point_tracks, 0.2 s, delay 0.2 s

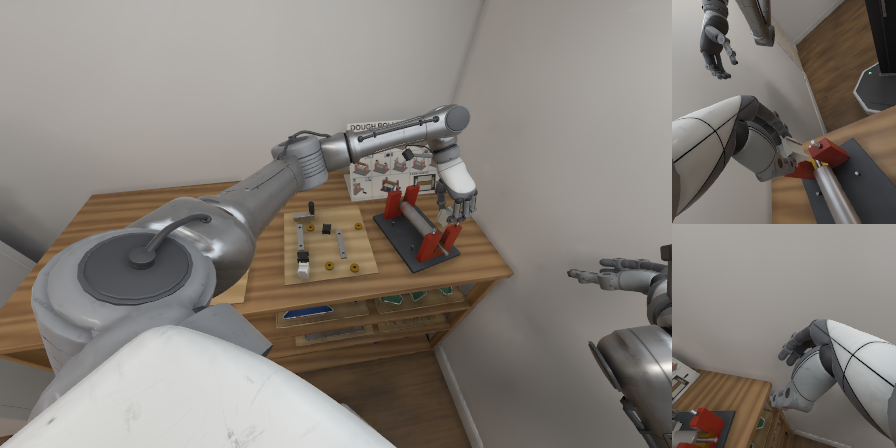R 465 83 441, -11 -3 99, 99 -11 10, 50, tips 13 18 134, 25 84 135, 6 84 136, -11 84 132. L 306 -31 675, 16 62 77, -41 -67 62, 24, tips 15 -31 134, 25 -71 135, 7 -71 135, -12 -69 132. Base. Head 36 47. Camera 689, 0 -68 -73
0: (699.2, 289.7, 0.322)
1: (576.3, 271.9, 0.438)
2: (610.4, 267.0, 0.445)
3: (0.013, 0.018, 0.134)
4: (0.025, 0.084, 0.135)
5: (0.006, 0.084, 0.136)
6: (-0.011, 0.084, 0.132)
10: (456.0, 178.6, 0.583)
11: (440.9, 206.8, 0.689)
12: (452.0, 217.0, 0.662)
13: (0.015, -0.031, 0.134)
14: (0.025, -0.071, 0.135)
15: (0.007, -0.071, 0.135)
16: (-0.012, -0.069, 0.132)
base: (0.000, 0.000, 0.000)
head: (0.630, 0.819)

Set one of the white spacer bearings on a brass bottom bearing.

0: (698.7, 289.5, 0.322)
1: (576.0, 271.8, 0.437)
2: (609.9, 266.8, 0.445)
4: (0.025, 0.083, 0.136)
10: (455.7, 189.1, 0.602)
11: (443.5, 216.7, 0.702)
12: (450.3, 223.6, 0.684)
13: (0.016, -0.052, 0.127)
14: (0.024, -0.060, 0.132)
15: (0.006, -0.065, 0.133)
16: (-0.011, -0.064, 0.130)
head: (0.628, 0.819)
